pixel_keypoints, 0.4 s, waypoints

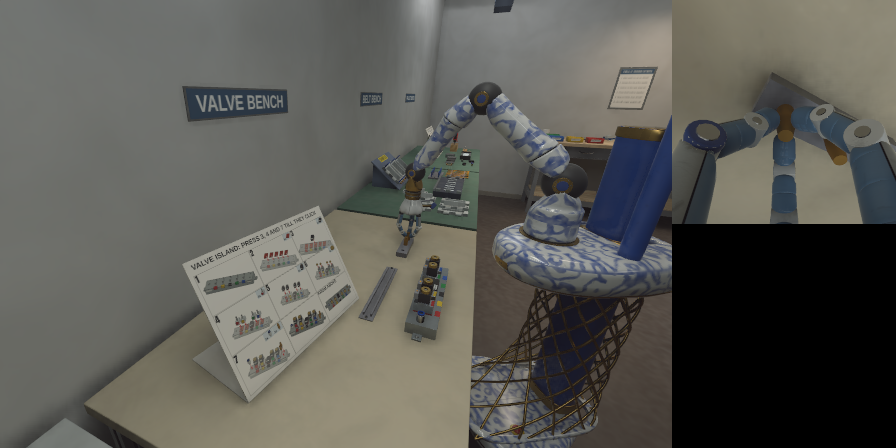R 294 37 1271, -1 92 38, -40 35 -85, 12, tips 0 -13 147, 13 7 147, -12 7 147. Base. Camera 565, 1 -92 -38

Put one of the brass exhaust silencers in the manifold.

R574467497572508493570510501t500508496i493495495m507495495 B500500500
